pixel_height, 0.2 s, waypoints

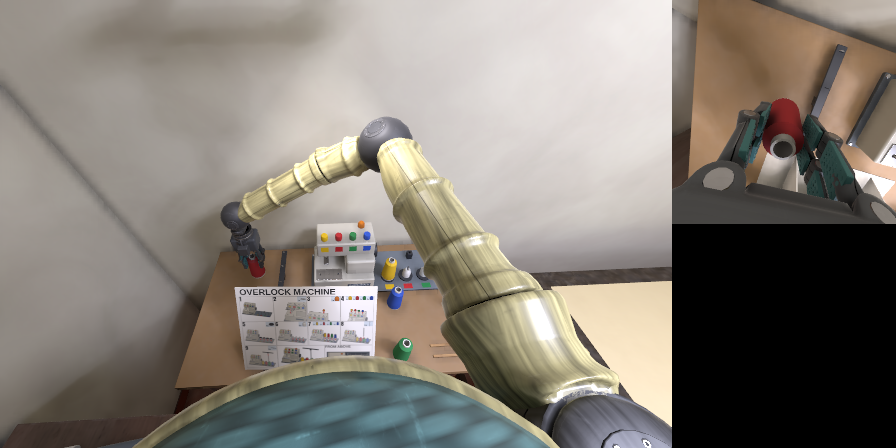R -302 754 544, -1 100 1, 100 1 5, 44. Base. Head -13 46. Camera 920, 0 72 70, 100 0 0

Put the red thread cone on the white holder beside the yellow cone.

R263262184499500499489 B500500500
